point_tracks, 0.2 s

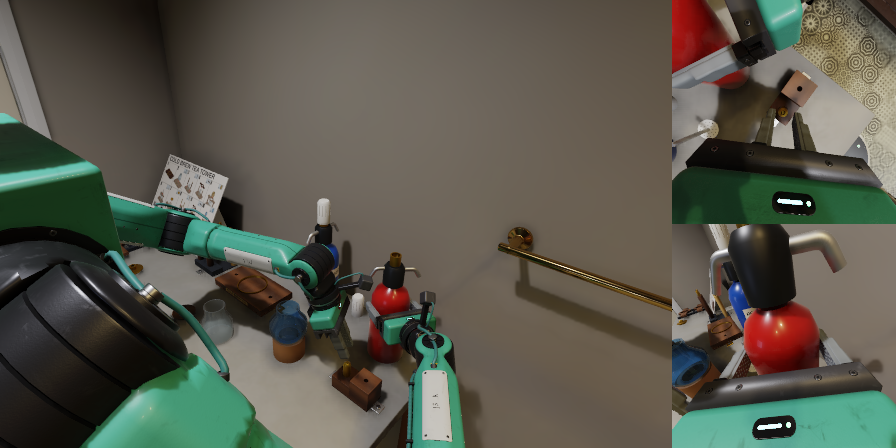R 127 192 877, -28 -28 92, 96 -9 26, 89. L 20 265 792, 33 88 34, -26 43 -87, 26. Base. Camera 700, 3 -90 -44
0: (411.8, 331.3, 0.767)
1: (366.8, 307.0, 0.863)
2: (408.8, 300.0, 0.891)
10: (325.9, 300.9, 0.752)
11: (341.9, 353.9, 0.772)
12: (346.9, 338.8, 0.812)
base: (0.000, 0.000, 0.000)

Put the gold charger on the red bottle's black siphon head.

0: (411.7, 330.9, 0.767)
1: (370.1, 306.1, 0.865)
2: (405.5, 300.3, 0.889)
10: (325.6, 304.6, 0.755)
11: (342.4, 357.1, 0.775)
12: (346.6, 341.8, 0.815)
